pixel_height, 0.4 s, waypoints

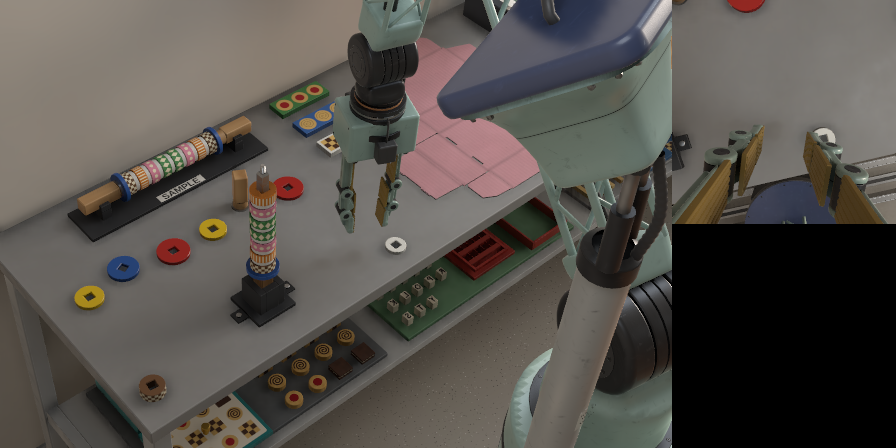R 113 1369 1382, -1 100 -1, 95 2 32, 50. Base. Camera 1463, 3 71 70, 100 -4 0

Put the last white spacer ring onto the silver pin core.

R397223059501500499500 B500500500
